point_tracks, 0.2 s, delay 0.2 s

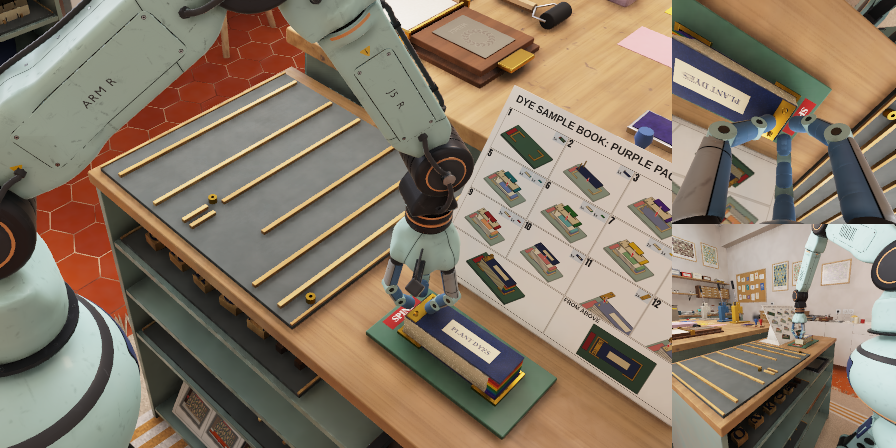R 118 103 1069, 0 73 68, -72 -47 51, 17, tips 0 -19 146, 13 7 146, -13 7 146. Base. Camera 880, 3 -72 -70
0: (425.5, 234.8, 0.987)
1: (429.1, 303.3, 1.060)
2: (408.7, 289.7, 1.078)
3: (0.000, -0.019, 0.146)
4: (0.013, 0.007, 0.146)
5: (-0.013, 0.007, 0.146)
base: (0.000, 0.000, 0.000)

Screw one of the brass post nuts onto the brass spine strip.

0: (425.7, 233.1, 0.985)
1: (432.0, 303.7, 1.055)
2: (406.4, 286.6, 1.078)
3: (0.000, -0.021, 0.146)
4: (0.018, 0.010, 0.146)
5: (-0.019, 0.010, 0.146)
